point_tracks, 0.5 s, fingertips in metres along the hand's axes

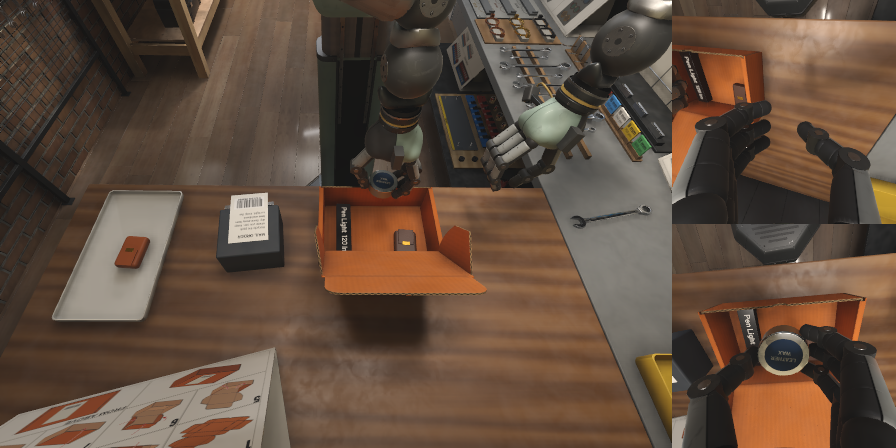R 91 -80 601, -2 52 85, 100 1 2, 50, tips 0 -35 145, 23 26 146, 0 33 146, -23 23 147. L 308 -85 568, -26 61 75, 96 16 21, 29, tips 0 24 145, 23 -23 146, 0 -23 146, -23 -23 147. Base. Camera 612, 2 -52 -86
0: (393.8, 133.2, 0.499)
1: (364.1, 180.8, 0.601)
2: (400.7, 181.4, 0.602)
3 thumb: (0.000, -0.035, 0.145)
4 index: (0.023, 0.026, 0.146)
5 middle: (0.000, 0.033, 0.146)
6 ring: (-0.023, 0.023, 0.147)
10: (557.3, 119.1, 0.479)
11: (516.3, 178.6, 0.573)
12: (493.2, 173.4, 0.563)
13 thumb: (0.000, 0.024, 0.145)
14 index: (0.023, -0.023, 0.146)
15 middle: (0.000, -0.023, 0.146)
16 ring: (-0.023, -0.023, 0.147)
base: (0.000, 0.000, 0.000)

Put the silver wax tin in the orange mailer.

0: (405.3, 165.2, 0.562)
1: (380.5, 203.6, 0.664)
2: (406.7, 204.0, 0.664)
3 thumb: (0.000, -0.022, 0.142)
4 index: (0.023, 0.018, 0.144)
5 middle: (0.000, 0.027, 0.145)
6 ring: (-0.023, 0.015, 0.145)
10: (556.9, 119.2, 0.479)
11: (516.0, 178.7, 0.573)
12: (492.8, 173.4, 0.563)
14 index: (0.023, -0.022, 0.146)
15 middle: (0.000, -0.022, 0.146)
16 ring: (-0.023, -0.022, 0.147)
